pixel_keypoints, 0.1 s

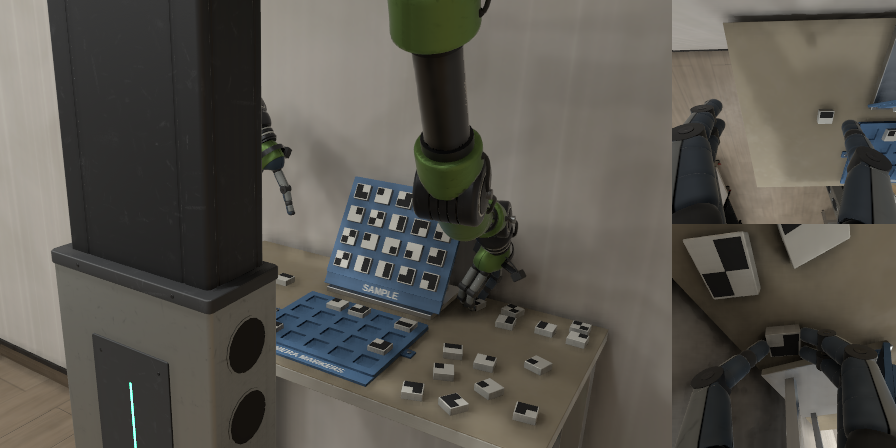R 306 163 1455, -21 84 50, -74 20 -65, 32, tips 0 -25 145, 12 25 146, -12 24 146. L -166 -51 1619, -3 95 31, 78 22 -59, 126, tips 0 75 145, 12 -74 147, -12 -74 147. Base. Camera 632, 3 -95 -32

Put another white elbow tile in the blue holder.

R656542499643607496634613503t500506499i500495499m500493499 L431395500 B500500500
